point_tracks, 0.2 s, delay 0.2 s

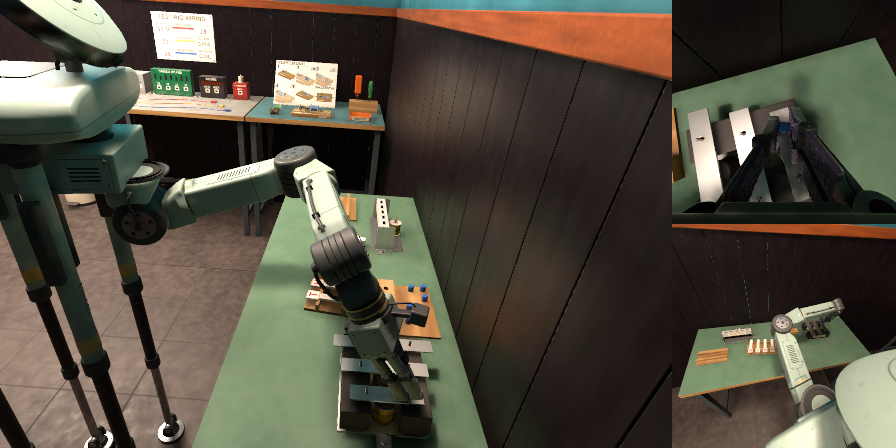R 114 256 624, 44 86 27, -34 44 -83, 13. Base. Camera 607, 6 -87 -49
0: (375.9, 324.2, 0.591)
1: (408.5, 375.4, 0.637)
2: (404.6, 391.3, 0.610)
base: (0.000, 0.000, 0.000)

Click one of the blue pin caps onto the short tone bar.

0: (376.1, 323.2, 0.590)
1: (409.3, 372.2, 0.641)
2: (404.2, 393.1, 0.605)
